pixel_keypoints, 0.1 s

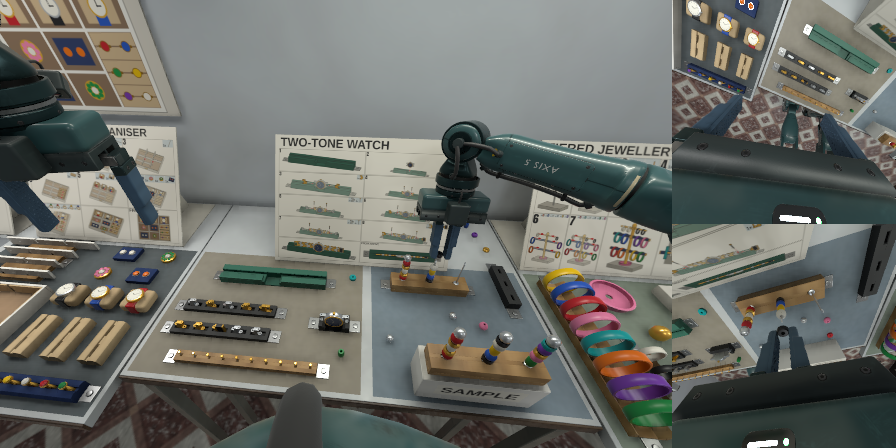R 204 53 512, -3 90 43, 99 7 -9, 15. L -300 -9 327, 0 76 65, 99 -7 9, 110. Base. Camera 492, 0 -77 -64

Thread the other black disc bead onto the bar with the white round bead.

R616454505594540503609541504 B500500500
